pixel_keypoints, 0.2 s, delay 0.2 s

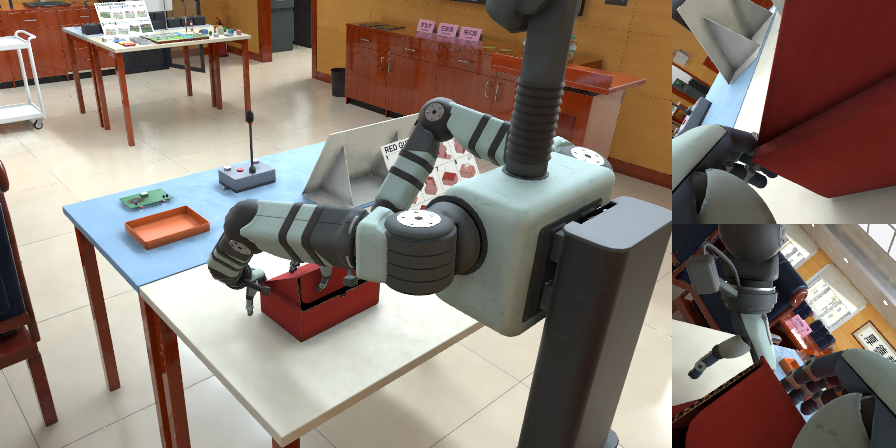R -67 123 1337, -41 72 56, -81 -57 14, 61, tips 12 3 104, 17 76 106, 4 76 105, -11 77 102. L -191 181 1409, 2 82 58, -25 56 -79, 70, tips 13 2 104, 18 -81 105, 3 -81 105, -10 -81 103. Base. Camera 1629, 2 -89 -45

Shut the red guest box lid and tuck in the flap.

R502542496489607499465575495t498503501i500500500m500500500r500501500 L415553500414629502427595498t500500500i501501501m500500500r500500500
